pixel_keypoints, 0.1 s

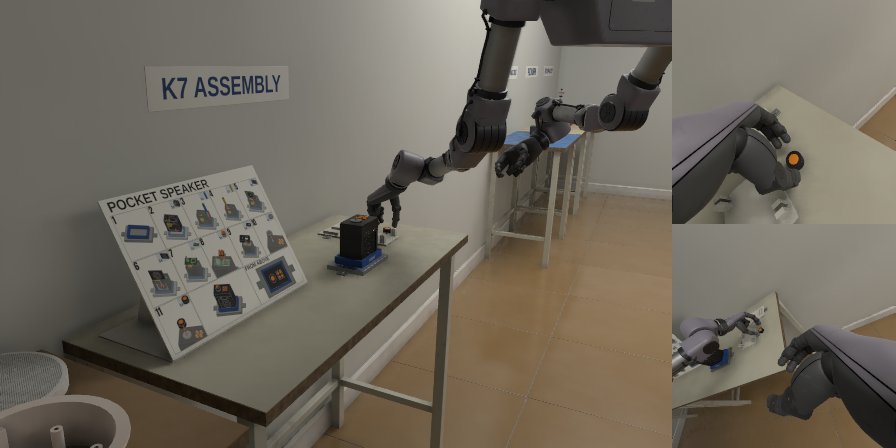R 519 -167 1690, -43 61 -66, -67 28 69, 43, tips 15 18 124, 23 76 126, 5 76 125, -11 40 66, -27 37 59. L 153 -8 1703, 12 91 39, 72 19 -67, 40, tips 15 -19 124, 23 -74 125, 5 -75 125, -11 -40 66, -27 -38 59. Base. Camera 491, 0 -96 -27

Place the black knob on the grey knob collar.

R679385500681409498661422502t500500500i500500500m500500500r500500500l500500500 L546445503556503505543498501t500500500i500500500m500501500r500500500l500500500 B500500500
